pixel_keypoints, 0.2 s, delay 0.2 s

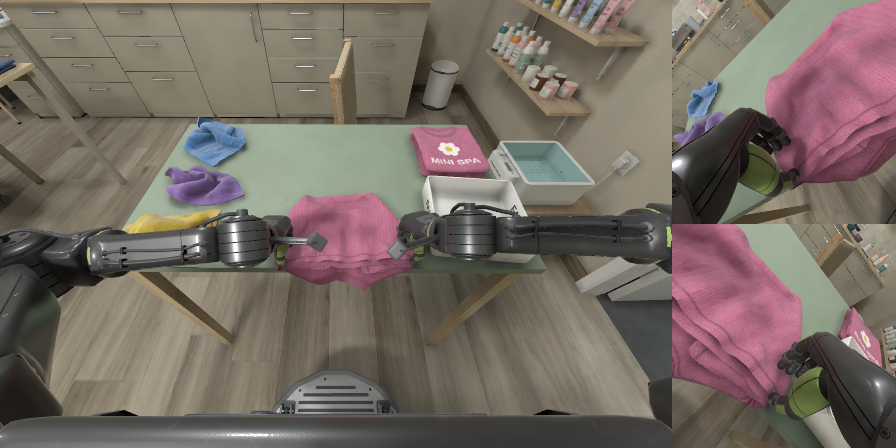R 168 57 587, 7 61 79, -24 -76 60, 35, tips 15 22 124, 21 71 126, 4 72 126, -13 72 121, -28 75 110. L -115 63 582, -1 62 79, -1 79 -62, 34, tips 15 -22 124, 21 -71 125, 4 -71 125, -12 -72 122, -28 -74 109. Base. Head 0 52. Camera 521, 0 -62 -79

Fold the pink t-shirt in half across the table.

R581488503575550506568525499t500499500i500501500m500501500r500500500l500500500 L440491503447558499450524506t500501500i499499500m500500500r500499500l500499500 B500500500
